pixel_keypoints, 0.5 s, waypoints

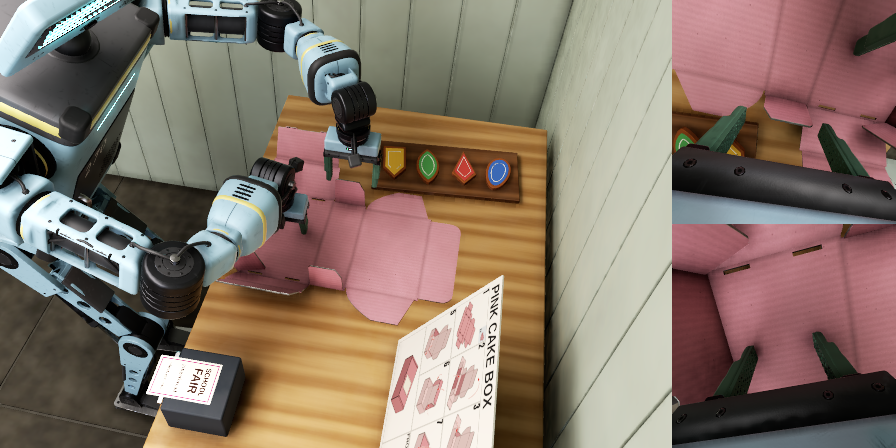R -109 3 1437, 6 43 90, 98 16 -14, 70. L 35 -102 1434, 0 64 77, -98 -16 14, 90. Base. Camera 1118, -1 -64 -77

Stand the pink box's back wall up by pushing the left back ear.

R443474511433506509468514510 L515392527491445525539456526 B500500500
